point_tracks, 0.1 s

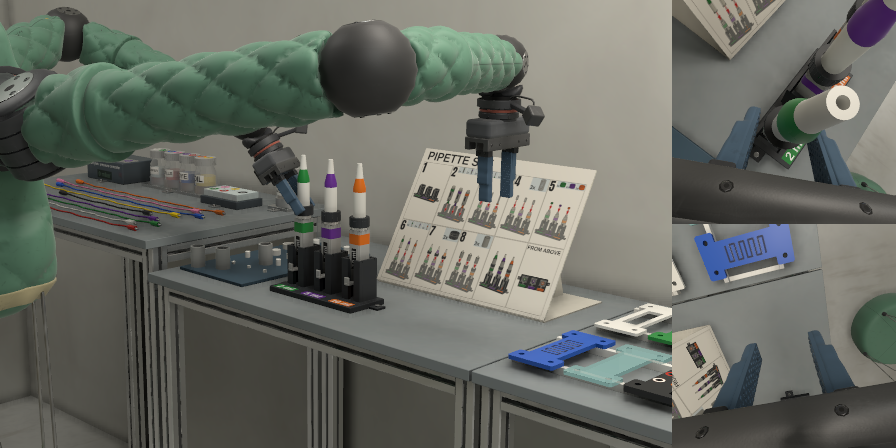R 260 -52 1804, 0 98 21, -71 15 -69, 46. L -66 -37 2227, 54 84 -3, -34 19 -92, 45. Camera 591, 0 -98 -20
0: (497.5, 117.2, 1.779)
1: (507.4, 188.5, 1.827)
2: (482.5, 193.6, 1.782)
10: (269.6, 154.4, 2.230)
11: (295.9, 207.5, 2.197)
12: (307.8, 201.9, 2.257)

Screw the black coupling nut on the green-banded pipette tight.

0: (497.2, 116.9, 1.780)
1: (507.1, 188.1, 1.828)
2: (482.2, 193.3, 1.782)
10: (269.4, 154.5, 2.229)
11: (295.4, 208.1, 2.194)
12: (308.4, 201.5, 2.260)
